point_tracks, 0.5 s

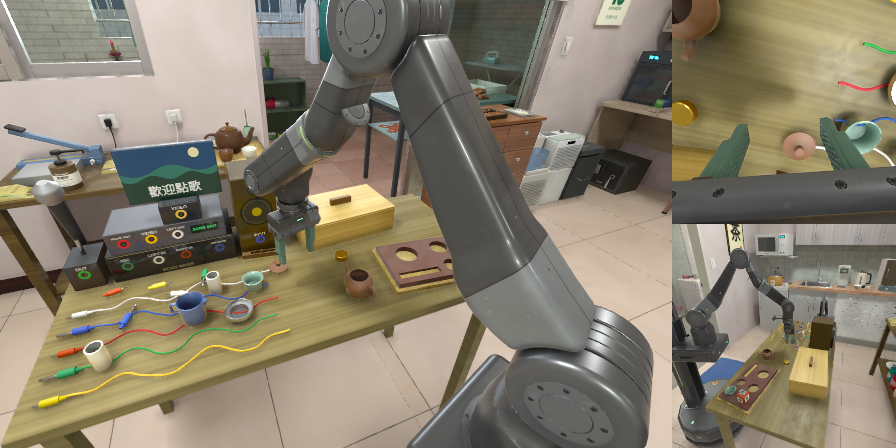R -97 69 787, -1 84 54, -77 34 -54, 70. Base. Camera 574, 1 -84 -54
0: (292.3, 208.9, 0.721)
1: (310.3, 244.3, 0.811)
2: (279.8, 258.6, 0.762)
base: (0.000, 0.000, 0.000)

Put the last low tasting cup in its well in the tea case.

0: (243.7, 223.5, 0.706)
1: (266.0, 257.2, 0.798)
2: (233.8, 274.2, 0.744)
